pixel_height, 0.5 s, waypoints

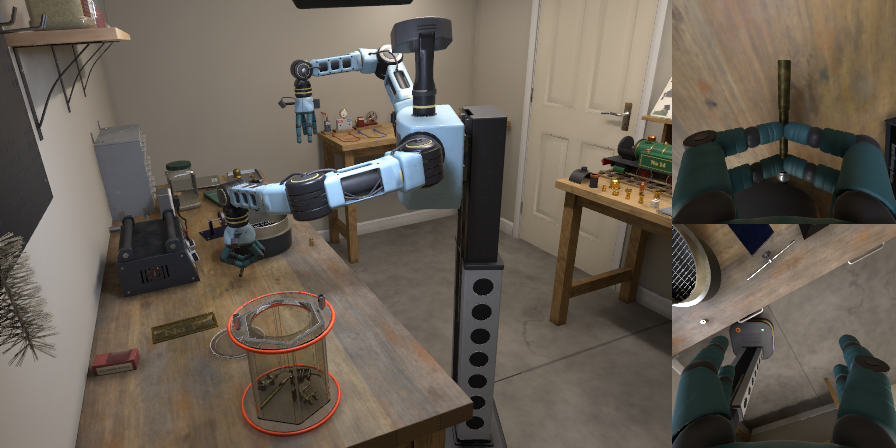R -122 343 1681, 1 100 0, 10 0 100, 112, tips 19 -66 131, 19 66 131, -19 66 131, -19 -66 131. L -296 608 1201, 0 100 1, -100 0 -5, 0, tips 19 7 107, 19 -7 107, -19 -7 107, -19 7 107. Base. Camera 642, -2 38 93, 100 6 0

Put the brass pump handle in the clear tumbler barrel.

R306134299500500500500t500500500i500500500r500500500 L225255128506447524500t500491493i500514487m500515487r500485486 B500500500
